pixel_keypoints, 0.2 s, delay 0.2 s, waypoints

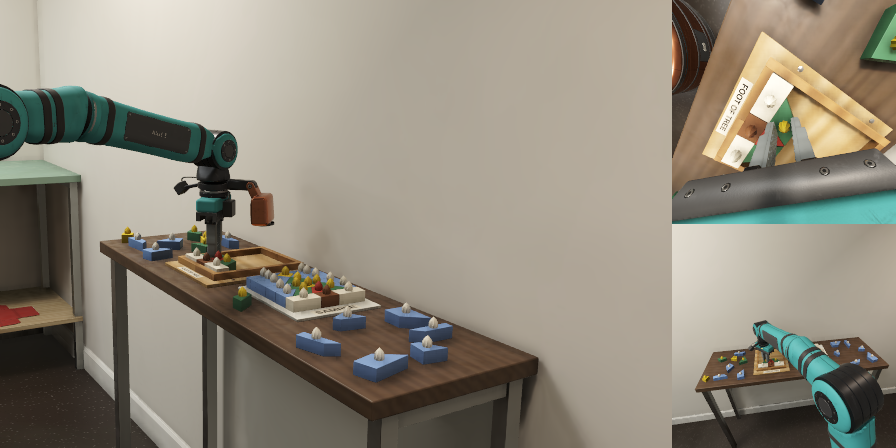R -271 57 1734, -2 98 20, 16 -19 97, 21. Camera 437, 3 -98 -19

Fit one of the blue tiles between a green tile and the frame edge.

R378444498376526498381520498
